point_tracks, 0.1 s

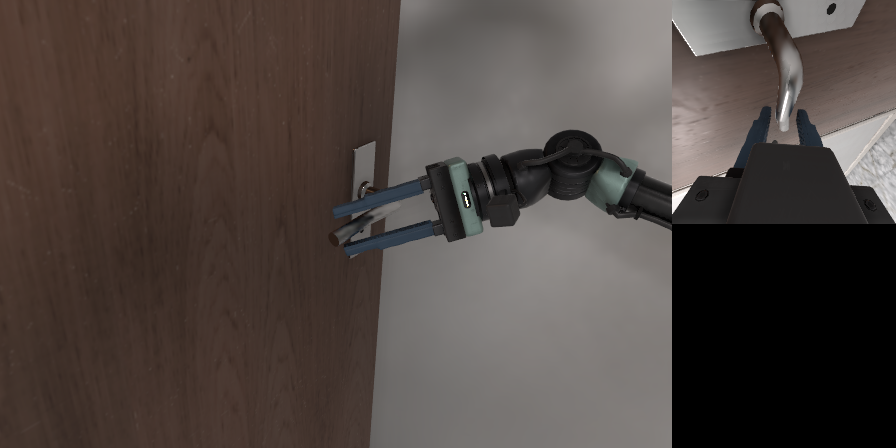R 15 5 663, -96 28 9, 29 94 20, 32. Camera 1330, 2 -89 -46
0: (455.2, 197.3, 0.651)
1: (341.8, 205.6, 0.658)
2: (355.3, 249.8, 0.668)

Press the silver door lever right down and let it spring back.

0: (447.6, 203.2, 0.652)
1: (334.8, 214.2, 0.660)
2: (349.6, 257.4, 0.672)
